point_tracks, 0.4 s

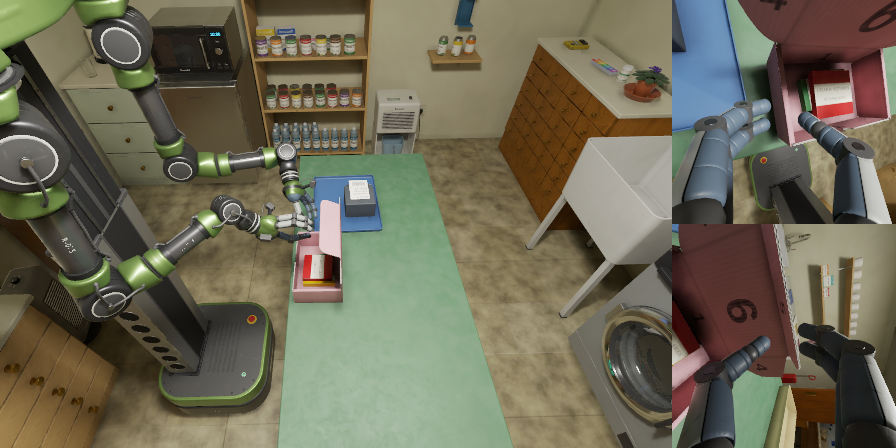R -88 20 1029, 98 8 16, 17 -58 -80, 31, tips 0 -24 145, 12 24 147, -12 24 147. L -93 -21 1238, 44 82 38, -23 51 -83, 30, tips 0 24 145, 12 -23 147, -12 -23 146. Base. Camera 1870, -1 -67 -74
0: (264.7, 226.5, 1.010)
1: (304.7, 234.4, 1.049)
2: (306.6, 224.8, 1.009)
3: (0.000, -0.024, 0.145)
4: (0.012, 0.024, 0.147)
5: (-0.012, 0.024, 0.147)
10: (293.0, 188.6, 1.192)
11: (307.0, 220.6, 1.217)
12: (311.1, 213.8, 1.258)
13: (0.000, 0.024, 0.145)
14: (0.012, -0.023, 0.147)
15: (-0.012, -0.023, 0.146)
base: (0.000, 0.000, 0.000)

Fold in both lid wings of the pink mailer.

0: (267.5, 248.7, 0.962)
1: (306.1, 253.6, 1.027)
2: (311.4, 249.2, 0.982)
4: (0.012, 0.023, 0.147)
10: (294.7, 179.4, 1.197)
11: (309.8, 211.4, 1.208)
12: (316.1, 204.9, 1.247)
